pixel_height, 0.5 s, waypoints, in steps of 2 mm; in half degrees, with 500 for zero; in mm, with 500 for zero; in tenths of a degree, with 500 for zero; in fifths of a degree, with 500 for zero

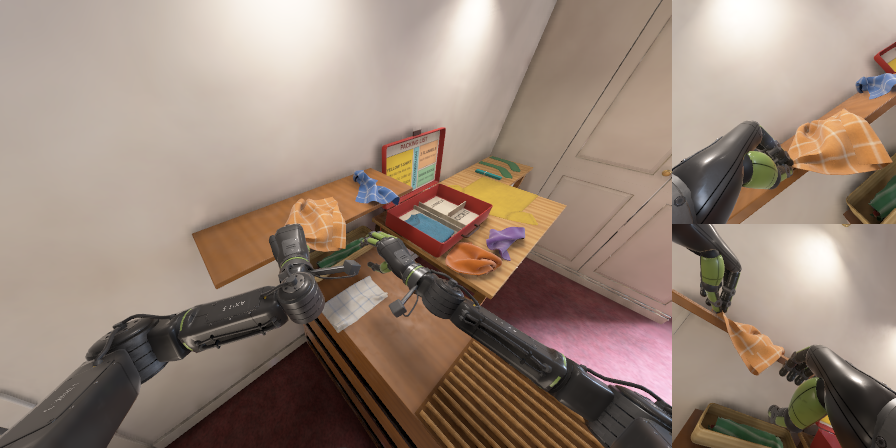R 90 459 446, -46 64 61, -30 -76 58, 45, tips 15 17 124, 21 77 125, 4 77 125, -12 77 122, -27 79 109. L -99 395 424, -13 73 67, 29 67 -68, 0, tips 13 -41 125, 19 -50 125, 5 -50 126, -13 -47 122, -27 -49 109. Base. Head -3 38. Camera 1450, 0 62 79, 100 0 0

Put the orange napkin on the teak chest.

R357252494520493512498t500500500i500499501m500498500r500498500l500498500 L297242527t505478491i500513495m500506497r500500500l500500500 B500500500
